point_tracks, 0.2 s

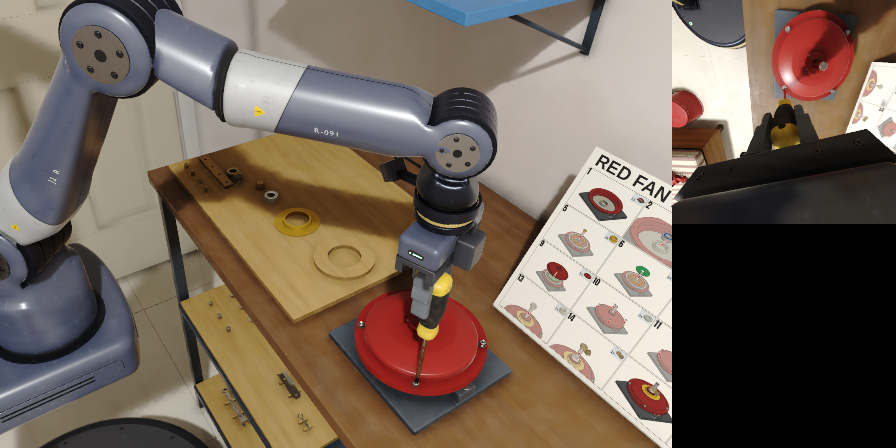R 111 87 704, -3 78 63, 59 -49 64, 31. Base. Camera 715, 3 -78 -62
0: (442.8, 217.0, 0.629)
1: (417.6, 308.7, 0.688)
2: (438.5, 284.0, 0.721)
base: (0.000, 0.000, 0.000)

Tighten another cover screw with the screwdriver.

0: (443.5, 218.0, 0.633)
1: (414.3, 302.4, 0.700)
2: (443.2, 291.7, 0.716)
